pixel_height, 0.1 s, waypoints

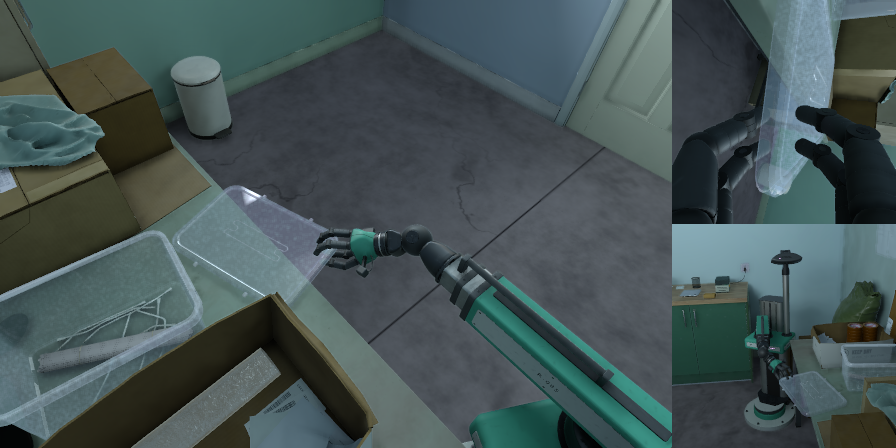R -31 919 668, -90 41 17, -40 -91 7, 23, tips 18 -20 146, 18 19 147, -18 18 146, -18 -21 146. Camera 931, 0 77 64, 100 0 0

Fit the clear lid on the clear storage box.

R322250012500500500492t500504500i500495500m500495500r500504500
